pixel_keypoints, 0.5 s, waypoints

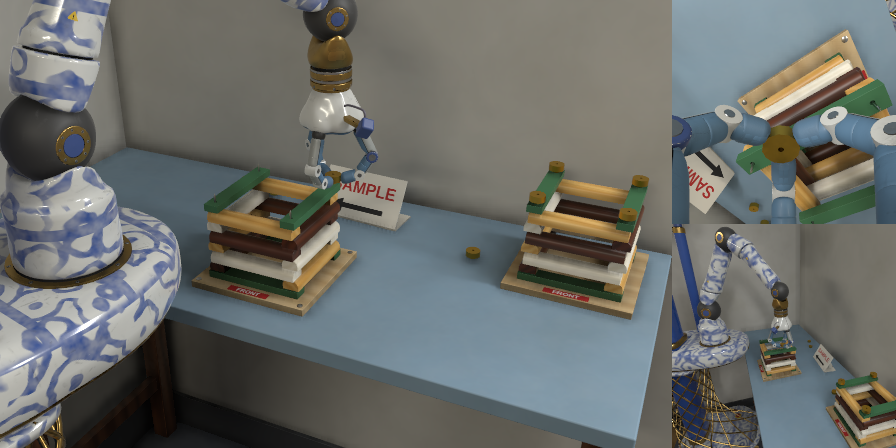R -5 -62 1175, 1 89 46, -100 2 -1, 20, tips 0 -19 132, 14 8 132, -16 9 132. Base. Camera 1463, 0 -89 -46

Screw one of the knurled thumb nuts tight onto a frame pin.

R442334480453449482435451478t500503498i496498498m505498497 B500500500
